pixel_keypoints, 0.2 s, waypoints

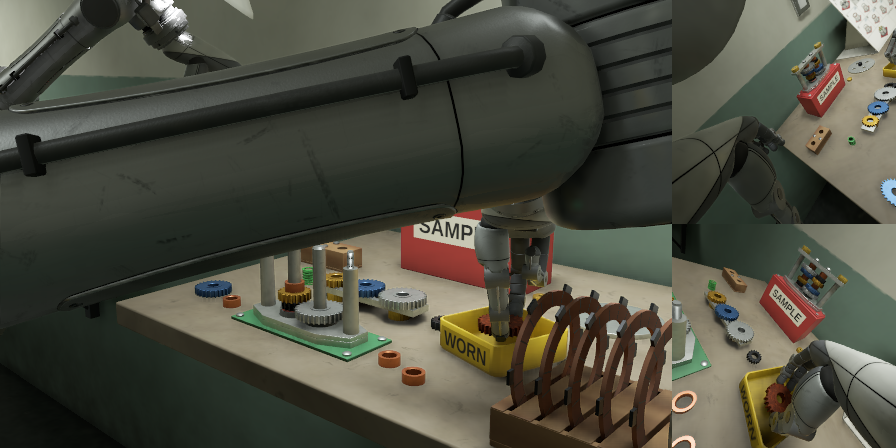R 166 91 745, 2 97 23, 34 -22 91, 38, tips 14 23 134, 26 77 135, 6 77 135, -11 46 60. L -164 -126 1058, 1 97 22, -92 10 -38, 104, tips 9 10 133, 25 -112 135, 6 -113 135, -11 -113 131. Camera 303, -1 -97 -23

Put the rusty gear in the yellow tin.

R667493506660677516666655497t501517496i499491498m500492497r500499501 L379237500341370500426363500
